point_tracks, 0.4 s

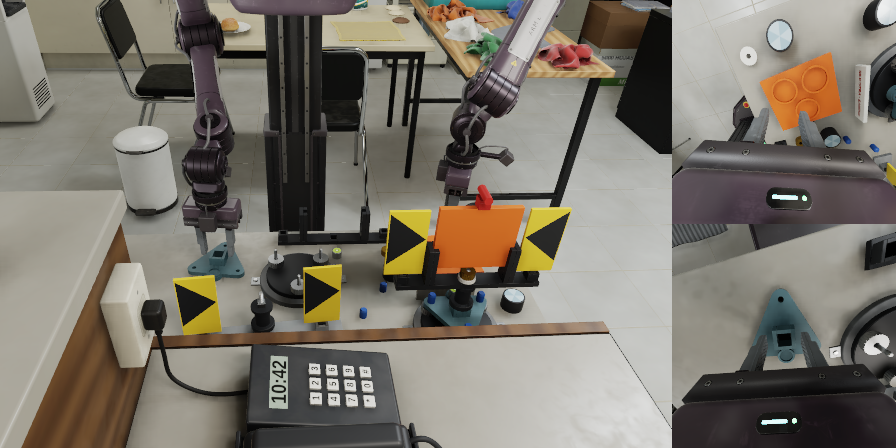R -255 54 1153, -2 81 58, 100 7 -5, 48. L 255 -29 1175, -3 81 58, -28 55 -79, 42. Base. Camera 764, 3 -81 -58
0: (210.3, 201.4, 1.083)
1: (201.2, 246.8, 1.154)
2: (232.1, 248.9, 1.151)
10: (460.2, 161.8, 1.105)
11: (449.5, 217.5, 1.151)
12: (452.7, 202.4, 1.200)
base: (0.000, 0.000, 0.000)

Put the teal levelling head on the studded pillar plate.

0: (211.1, 207.0, 1.091)
1: (202.0, 251.8, 1.162)
2: (232.7, 253.9, 1.159)
10: (460.2, 161.9, 1.105)
11: (449.5, 217.7, 1.150)
12: (452.7, 202.6, 1.199)
